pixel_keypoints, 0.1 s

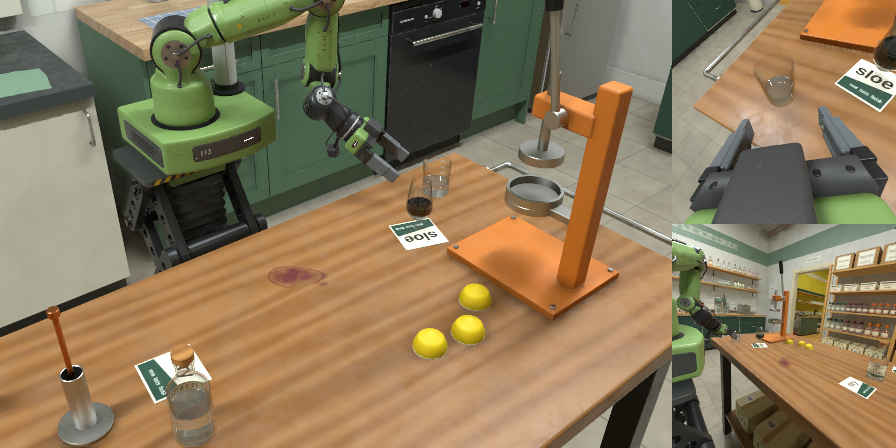R 139 -135 1560, 79 61 12, -28 53 -80, 94. Camera 1663, 0 -84 -55

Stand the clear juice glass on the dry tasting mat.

R525367501
